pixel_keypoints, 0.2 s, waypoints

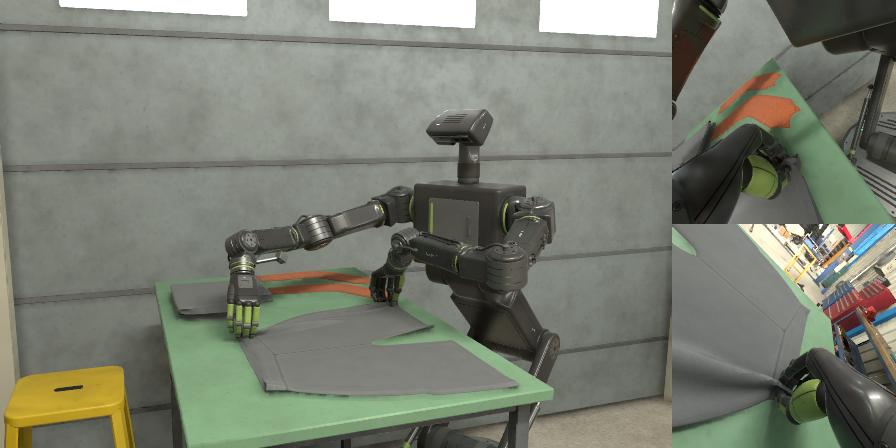R -211 260 1520, -8 99 12, 27 14 -95, 4, tips 16 42 121, 21 60 124, 4 62 124, -12 61 122, -28 63 109. L 156 222 1763, -1 99 16, 36 15 -92, 0, tips 15 -46 120, 21 -59 124, 4 -62 124, -12 -61 122, -28 -63 109. Base. Camera 1329, 0 -99 -16

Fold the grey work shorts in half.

R415590499412660497413664502t503524488i500484495m500494498r500497500l500499500 L556556499557620498554617498t504480489i500514494m500506498r500502500l500501500 B500500500
